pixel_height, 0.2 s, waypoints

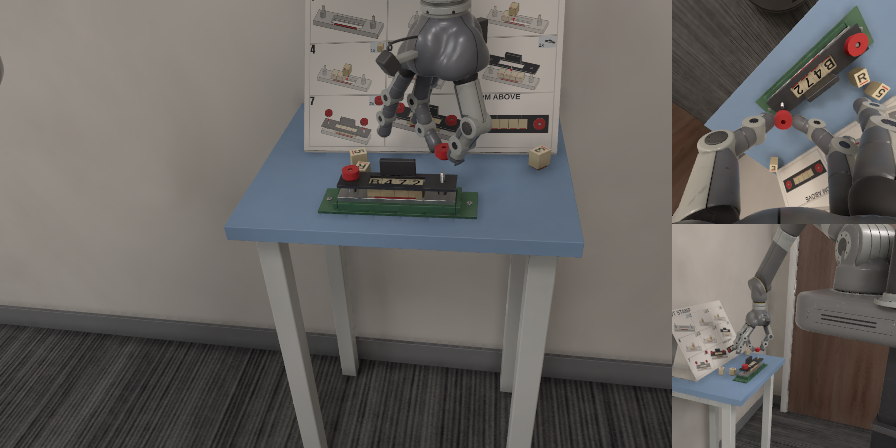R 108 376 709, -1 100 0, -53 0 85, 22, tips 0 -25 176, 30 98 175, 0 20 178, -30 97 175. Base. Camera 477, -6 57 82, 99 11 0

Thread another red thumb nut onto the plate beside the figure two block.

R446141101500500500485t500505499i500500500m500493498r500500500
